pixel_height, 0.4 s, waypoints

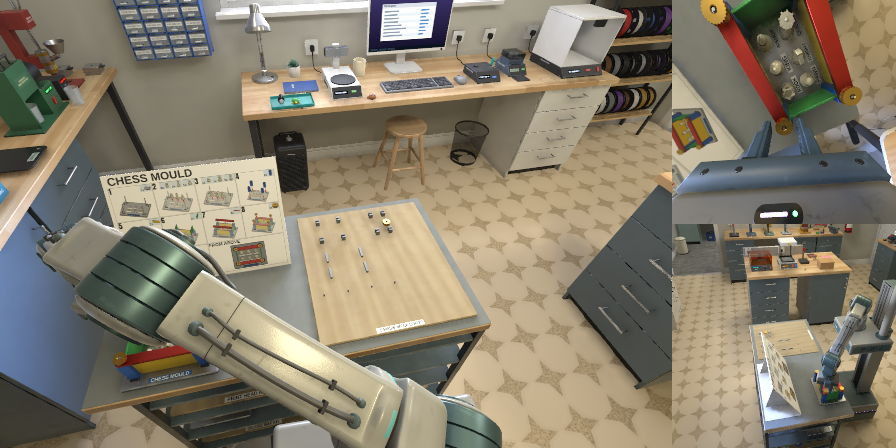R -451 649 367, 0 100 0, -18 0 -98, 35. Base. Camera 748, 0 71 71, 100 0 0

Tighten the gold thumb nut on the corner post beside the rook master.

R128314099501391499500 B500500500
